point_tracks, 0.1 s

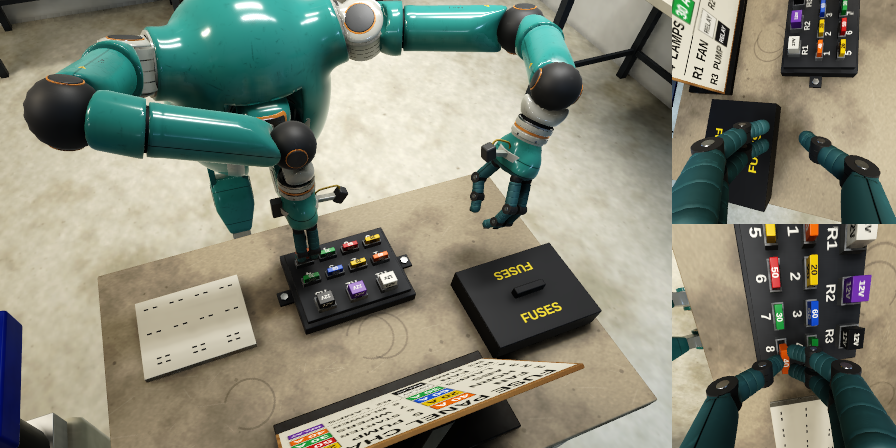R -59 45 892, 2 69 73, 31 68 -66, 2, tips 0 -8 144, 12 11 146, -12 11 146. L 264 -20 862, -30 81 50, -39 -59 71, 32, tips 0 25 146, 12 -24 147, -12 -24 147. Base. Camera 814, 1 -61 -79
0: (297.4, 200.2, 0.805)
1: (300.9, 243.3, 0.899)
2: (304.1, 252.0, 0.885)
3: (0.000, -0.008, 0.144)
4: (0.012, 0.011, 0.146)
5: (-0.012, 0.011, 0.146)
10: (518.0, 151.8, 0.801)
11: (475.8, 203.5, 0.880)
12: (493.6, 220.3, 0.844)
13: (0.000, 0.025, 0.146)
14: (0.012, -0.024, 0.147)
15: (-0.012, -0.024, 0.147)
base: (0.000, 0.000, 0.000)

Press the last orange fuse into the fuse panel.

0: (297.8, 203.2, 0.813)
1: (301.4, 246.1, 0.906)
2: (304.2, 253.9, 0.893)
3: (0.000, 0.023, 0.123)
4: (0.012, -0.018, 0.130)
5: (-0.012, -0.018, 0.130)
10: (518.0, 151.9, 0.801)
11: (475.7, 203.5, 0.880)
12: (493.6, 220.4, 0.843)
